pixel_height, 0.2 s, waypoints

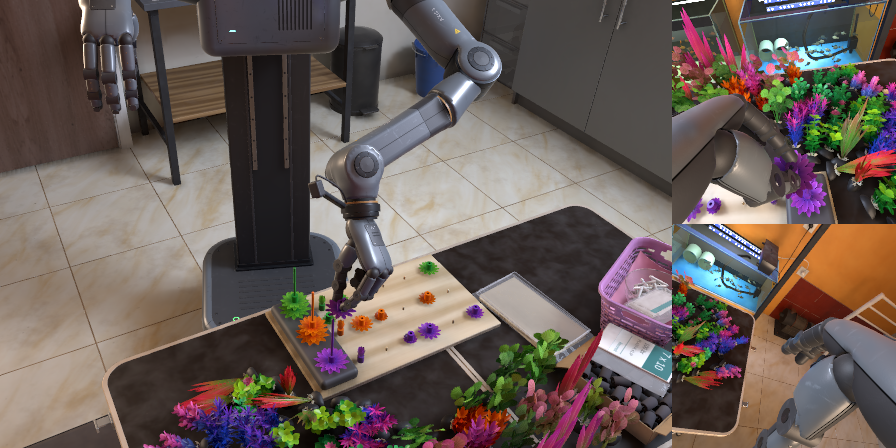R -291 414 883, 0 100 0, 15 0 -99, 96, tips 17 -13 122, 29 106 123, 6 107 125, -18 107 121. L 35 754 803, -41 89 -22, -68 -14 72, 0, tips 17 -35 124, 24 -58 125, 6 -44 68, -13 -41 61. Camera 929, 2 60 80, 100 -3 0

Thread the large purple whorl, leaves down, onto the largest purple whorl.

R126083515500500500500 L337303171500500500500t502495499i500506498m500500500r500500500
